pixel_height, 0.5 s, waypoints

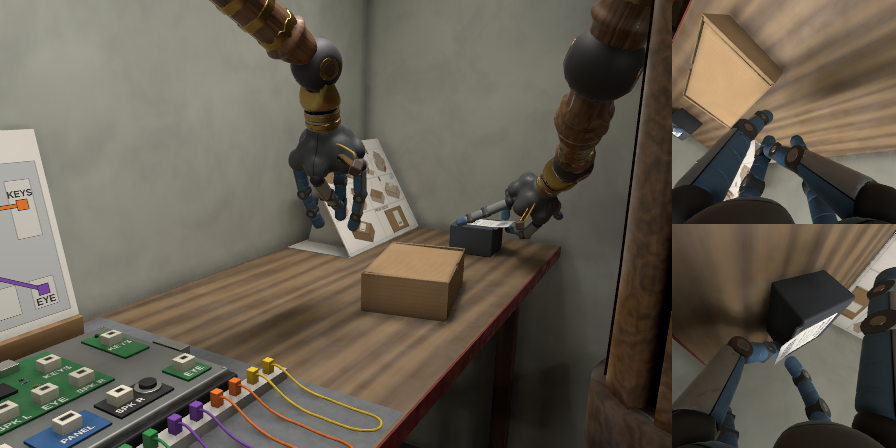R 443 314 1441, -23 62 75, -18 -79 59, 13, tips 0 -17 178, 141 0 162, 0 15 177, -143 0 160. L -1 221 1033, 11 94 32, -31 34 -89, 0, tips 0 -27 161, 32 -5 189, -1 -35 190, -32 -3 189. Base. Camera 401, 0 22 98, 100 -1 0

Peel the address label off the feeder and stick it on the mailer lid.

R507219091500500500488t500507501i505500496m500494502r498500498 L333217179500500500500t500499499i499500500m500503500r500500500 B500499500
